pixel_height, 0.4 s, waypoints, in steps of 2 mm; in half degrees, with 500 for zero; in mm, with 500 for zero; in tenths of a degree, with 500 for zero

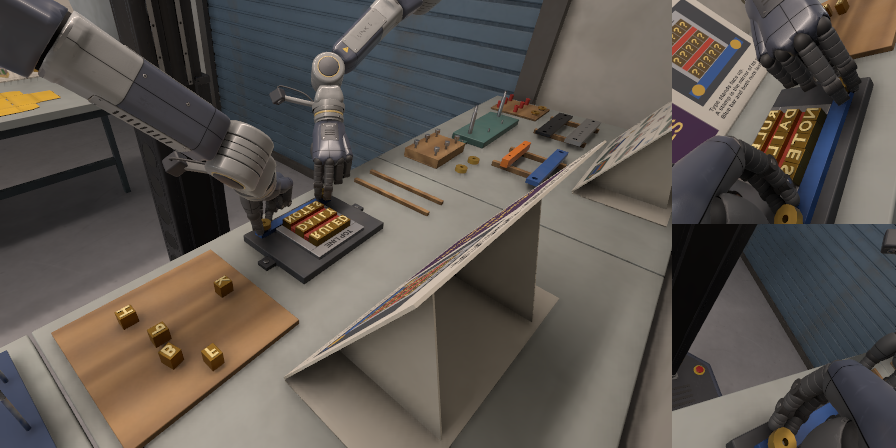R -115 414 563, 0 100 9, 8 -9 99, 16, tips 14 31 124, 23 61 124, 6 64 125, -10 40 60, -21 40 54. L -8 414 680, 1 100 -8, -10 8 99, 16, tips 18 -30 124, 23 -61 124, 6 -62 124, -10 -40 61, -21 -39 55. Base. Camera 1305, 3 59 81, 100 -5 0

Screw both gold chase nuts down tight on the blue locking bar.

R260220446501593500485t502510497i500498499m500494498r500502496l500501497 L323190446500592501485t496490497i500502499m500504499r500499496l500499498 B500500500
